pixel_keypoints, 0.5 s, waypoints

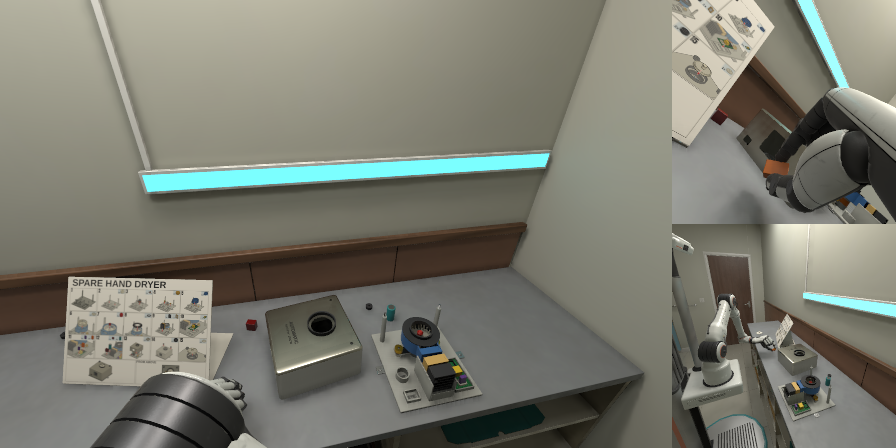R -257 436 703, 31 29 90, 17 -95 25, 6, tips 22 47 177, 22 86 179, 10 63 91, -14 60 81, -31 59 74. Base. Camera 776, 0 -89 -47

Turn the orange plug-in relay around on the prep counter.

R360785494397763497397751496t501514496i502487495m500501499r500501498l501500499 B500500500
